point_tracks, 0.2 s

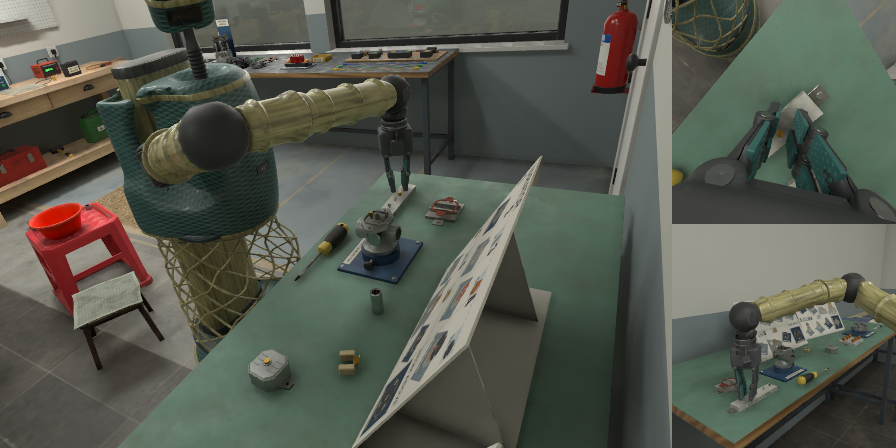R 163 -111 1176, 13 85 51, 99 -12 -6, 19. Camera 574, -13 -85 -51
0: (394.3, 137.3, 1.114)
1: (389.8, 181.6, 1.177)
2: (404.7, 179.8, 1.175)

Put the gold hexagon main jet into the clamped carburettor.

0: (394.4, 141.0, 1.119)
1: (390.0, 184.8, 1.182)
2: (404.8, 183.0, 1.180)
